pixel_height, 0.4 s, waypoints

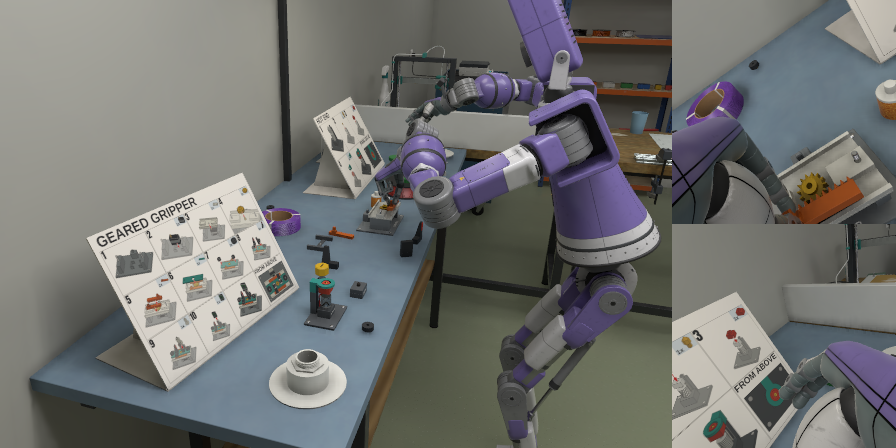R 267 432 1895, -70 71 -2, -3 0 100, 83, tips 15 -2 124, 24 95 125, 7 96 125, -10 40 66. L 164 570 1513, 13 99 -1, 95 -13 -28, 0, tips 16 -39 124, 17 -55 125, 7 -45 63, -10 -43 56. Base. Camera 657, 0 39 92, 100 0 0

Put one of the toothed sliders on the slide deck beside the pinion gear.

R412123226500500500499t500500500i500500500m500500500r500500499 L390201084500500499500t501489496i502510496m500500500r500500500 B500500500
